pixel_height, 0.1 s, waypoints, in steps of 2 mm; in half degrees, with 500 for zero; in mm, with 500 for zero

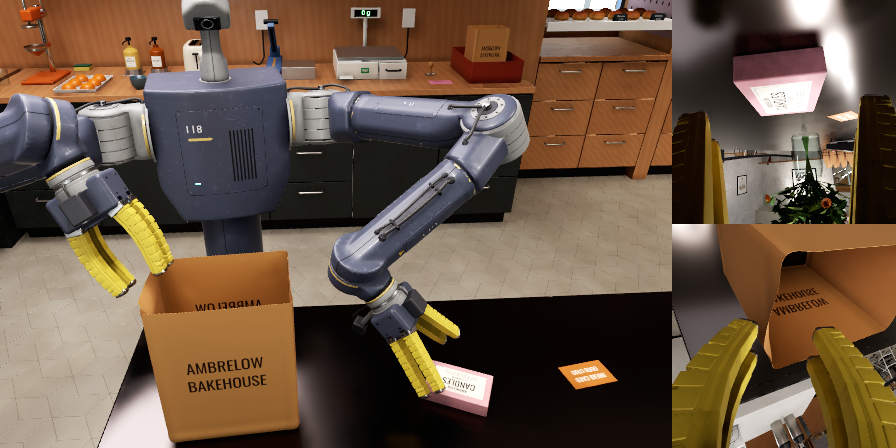R -276 435 612, 48 85 -20, 88 -47 12, 46. L 186 659 664, 65 72 -25, 36 0 93, 110. Camera 1662, 0 49 87, 100 0 0

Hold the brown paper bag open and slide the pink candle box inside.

R143276613501500501499 L443364502
